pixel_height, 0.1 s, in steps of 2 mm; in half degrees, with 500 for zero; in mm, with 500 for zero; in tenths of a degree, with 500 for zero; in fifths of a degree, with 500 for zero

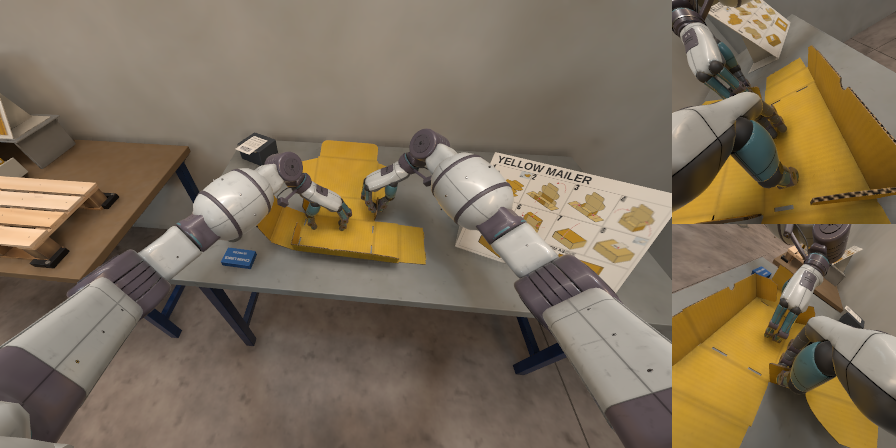R 134 628 617, 0 100 -1, -99 0 13, 0, tips 20 48 153, 29 66 154, 6 66 155. L -28 674 580, 0 100 0, -100 0 -4, 70, tips 21 -13 153, 31 -104 154, 6 -103 154. Base. Head 3 49. Camera 1497, 0 76 65, 100 0 0

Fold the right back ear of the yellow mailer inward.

R375210433515500499500t503519493i500490496m500492496 L326228401500499504504t500503500i498500500m499497501 B500500500
